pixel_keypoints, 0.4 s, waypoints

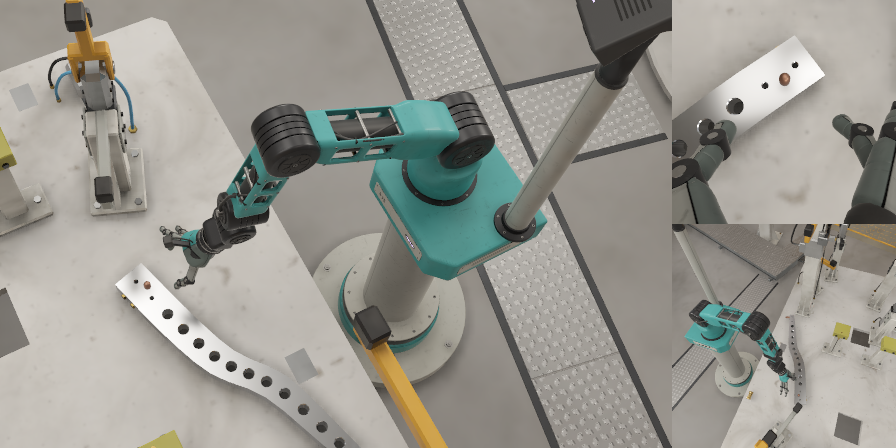R -346 88 1923, -64 40 65, -23 -91 34, 73, tips 0 -45 122, 19 81 113, 0 43 123, -19 84 110. Camera 1946, 10 -42 -90

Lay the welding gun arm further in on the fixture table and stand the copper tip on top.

R374523496347589496340525497t500497500i500506494m500501500r500502497
